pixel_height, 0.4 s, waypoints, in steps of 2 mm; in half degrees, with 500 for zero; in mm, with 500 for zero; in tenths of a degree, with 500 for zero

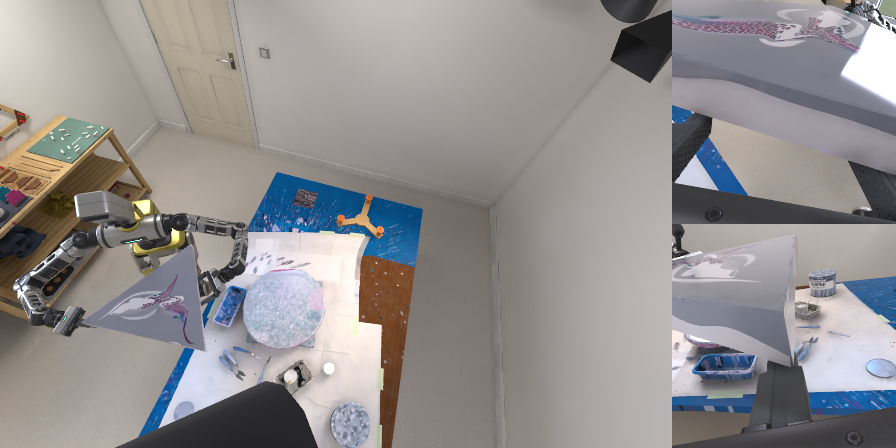R -922 1370 347, 98 15 -10, -9 -8 -99, 0. L -536 1371 499, -81 23 -53, -53 7 84, 110. Base. Camera 2489, 6 83 55, 100 -7 0

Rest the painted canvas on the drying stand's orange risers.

R094324560500500501501 L196292559499500500501 B499500496
